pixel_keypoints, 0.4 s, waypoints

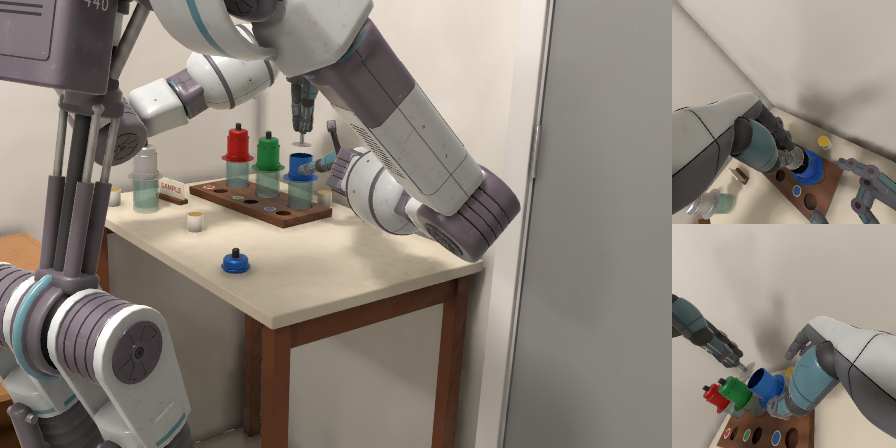R -26 -127 1887, -63 4 77, 76 -17 63, 51, tips 21 9 153, 21 107 155, 9 54 93. L -73 -225 1925, -4 95 30, 16 30 -94, 1, tips 21 -46 153, 34 -65 155, 9 -71 154. Base. Camera 581, 4 -95 -30

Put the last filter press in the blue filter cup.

R518410508470417508497410509t500500500i500500500m500500500 L468270500467352501466350498t502493498i499504499m499505497 B500500500
